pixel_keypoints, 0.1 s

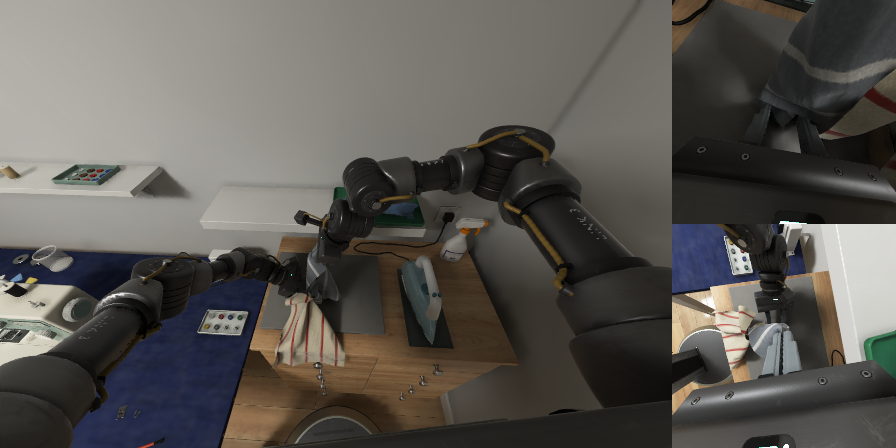R -52 78 613, -39 42 82, 6 -88 48, 2. L -85 242 824, 79 47 40, -6 71 -70, 38. Base. Head -5 45. Camera 1645, 0 -71 -71

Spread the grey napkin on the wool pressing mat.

R497516500480548497481533503 L448578501475605506477588496 B500500500
